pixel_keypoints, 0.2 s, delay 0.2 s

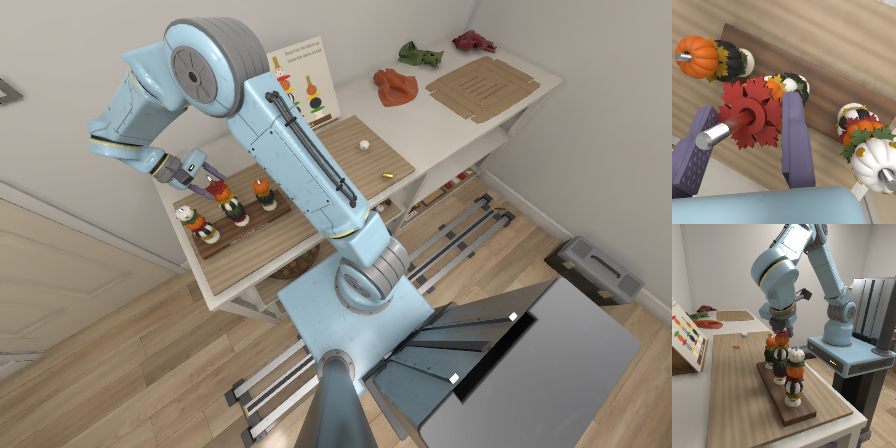R -327 -78 581, 56 46 69, -33 88 -33, 49. Camera 702, 0 -46 -89

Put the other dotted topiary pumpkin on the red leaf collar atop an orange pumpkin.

R323409500382434503366474496
